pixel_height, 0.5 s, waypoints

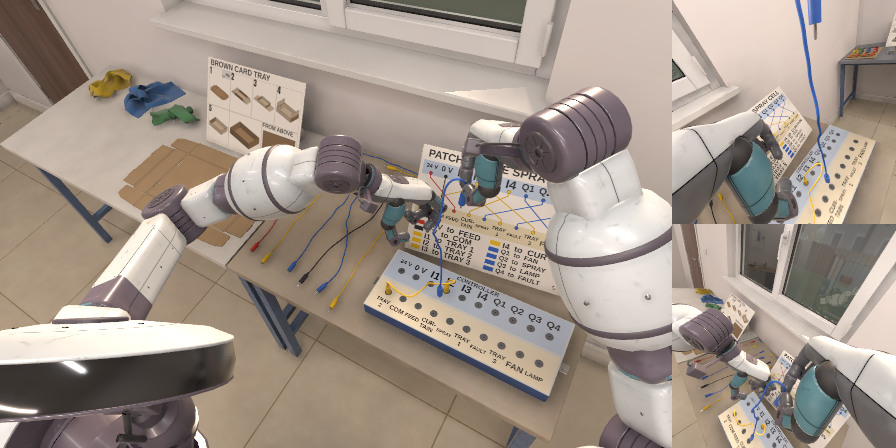R 135 571 498, -27 96 1, 6 1 100, 0, tips 24 45 134, 28 65 136, 9 55 79. L 61 784 572, 11 97 -22, -89 -1 -46, 19, tips 24 -31 133, 25 -86 135, 9 -54 93. Base. Camera 1084, -11 78 62, 99 14 0

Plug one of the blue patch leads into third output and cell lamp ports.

R467188513500500500501t501506497i501494497m500500500 L424267185501500500501t500500500i500500500m500500500 B500500500
